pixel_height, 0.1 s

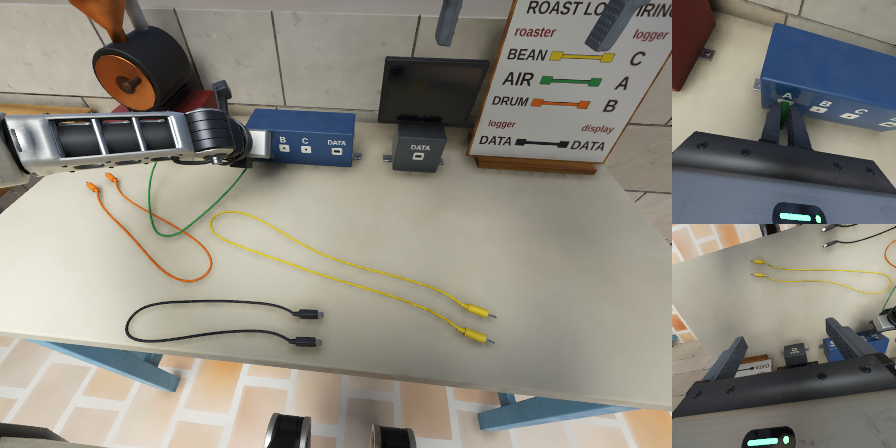R 148 67 257, 0 100 0, -100 0 10, 110. L -169 360 519, 8 64 76, 99 0 -10, 11. Base. Head 5 50. Camera 415, 0 77 64, 100 0 0

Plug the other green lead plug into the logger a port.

R525027348 L258148055500500500517 B500500500
